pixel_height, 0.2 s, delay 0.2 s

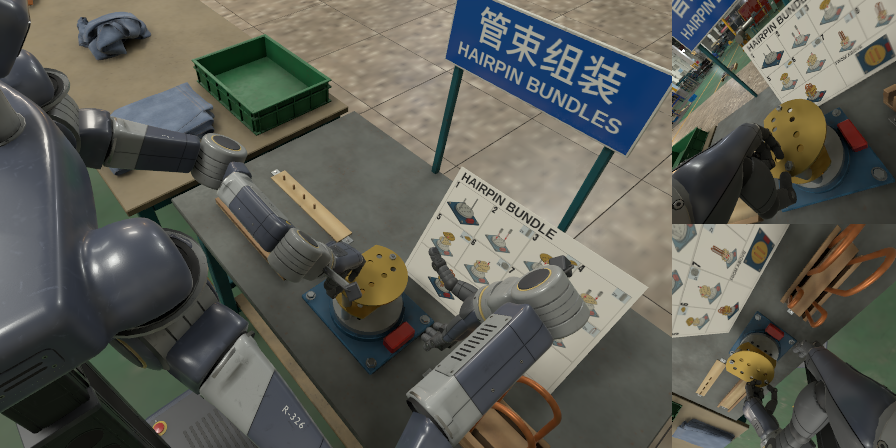R 158 639 411, -61 30 73, 14 95 -28, 96, tips 15 -36 106, 21 130 107, 4 131 108, -12 130 105, -30 124 85. L 23 788 514, 0 100 0, -65 0 -76, 9, tips 16 -30 106, 18 -65 107, 7 -44 74, -10 -40 66, -21 -39 59. Base. Camera 942, 0 76 66, 100 -1 0

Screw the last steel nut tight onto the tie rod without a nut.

R428289302500500500500t500500500i500499500m500499500r500499501l500501499 L346286155500500500501t501500500i500500500m500500500r500500500l500500500
